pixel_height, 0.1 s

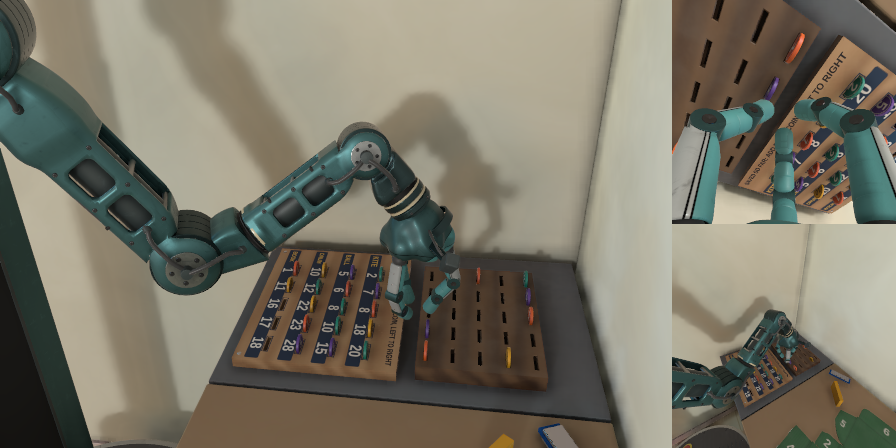R 91 557 756, 0 100 0, -99 0 17, 23, tips 0 -20 153, 17 10 152, -17 10 152. Base. Camera 628, -2 49 87, 100 4 0

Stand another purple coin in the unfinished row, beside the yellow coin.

R423307067500500500501t500499500i500500500m499500500 B500500500
